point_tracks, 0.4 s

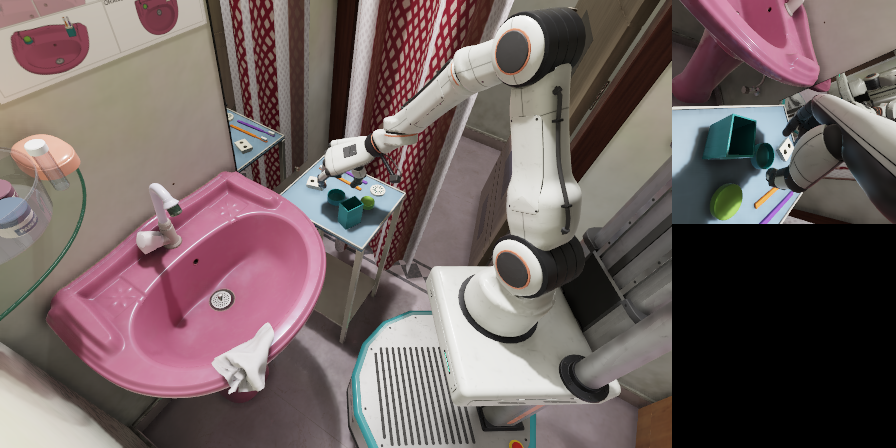R 9 -126 1163, -10 35 93, -99 3 -12, 47, tips 22 19 177, 22 114 178, 9 62 105, -14 57 94, -30 55 85. Base. Camera 1572, 7 -65 -75
0: (342.4, 163.9, 1.051)
1: (348.4, 182.8, 1.167)
2: (327.2, 183.2, 1.159)
3: (0.022, 0.019, 0.177)
4: (0.022, 0.114, 0.178)
5: (0.009, 0.062, 0.105)
6: (-0.014, 0.057, 0.094)
7: (-0.030, 0.055, 0.085)
base: (0.000, 0.000, 0.000)

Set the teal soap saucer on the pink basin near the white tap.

0: (341.4, 174.5, 1.094)
1: (347.2, 191.8, 1.210)
2: (326.7, 192.0, 1.202)
3: (0.022, 0.020, 0.177)
5: (0.008, 0.062, 0.106)
7: (-0.030, 0.055, 0.084)
